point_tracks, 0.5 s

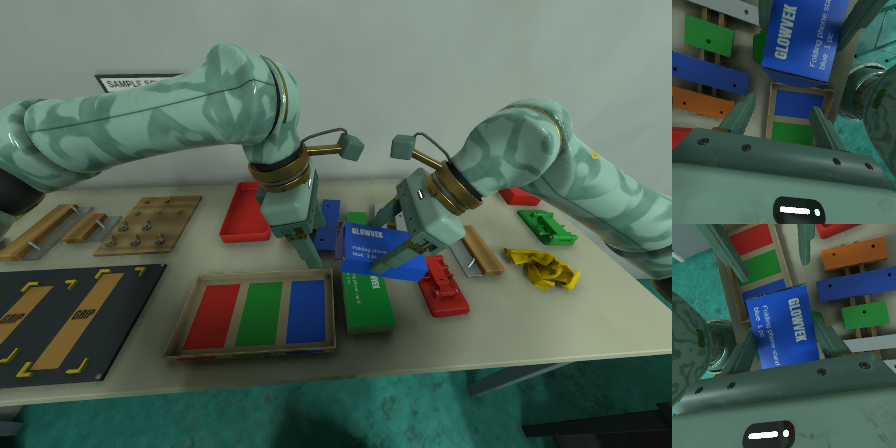R 65 32 359, -59 56 58, 3 -70 71, 76. L -32 25 359, 24 68 69, -2 72 -70, 74. Base. Camera 1238, 0 -71 -71
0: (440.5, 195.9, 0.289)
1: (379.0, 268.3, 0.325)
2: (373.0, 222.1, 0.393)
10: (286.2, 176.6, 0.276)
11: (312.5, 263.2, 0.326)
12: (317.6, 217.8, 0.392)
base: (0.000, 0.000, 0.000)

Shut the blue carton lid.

0: (441.7, 195.8, 0.289)
1: (379.5, 265.6, 0.328)
2: (374.0, 223.6, 0.390)
10: (287.0, 177.0, 0.276)
11: (312.9, 263.4, 0.326)
12: (318.0, 218.0, 0.392)
base: (-0.038, 0.032, 0.077)
